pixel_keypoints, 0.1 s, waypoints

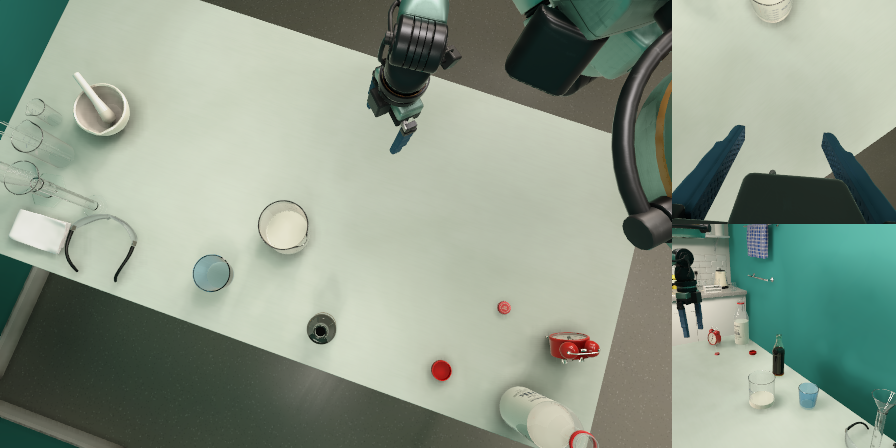R 83 -171 782, -6 18 98, -43 -89 14, 80. Camera 1043, 0 -16 -99

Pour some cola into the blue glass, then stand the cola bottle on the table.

R564381570549458553526385551
